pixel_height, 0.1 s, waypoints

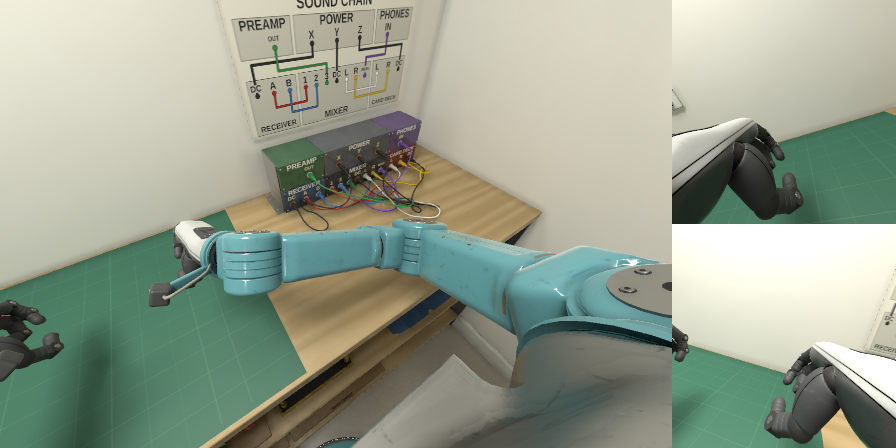R -270 358 253, -60 80 -3, -44 -29 85, 12, tips 18 28 107, 17 66 108, 6 43 74. L -445 391 158, 3 88 47, 76 29 -58, 12, tips 17 -28 107, 17 -66 108, 6 -44 74. Base. Head -33 45. Camera 510, 0 71 71, 100 0 0

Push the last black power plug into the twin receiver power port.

R167323154505455500501t500500500i500500500m500500500 L051328119500501501499t499501500i500500500m500500500 B500500500 E499500
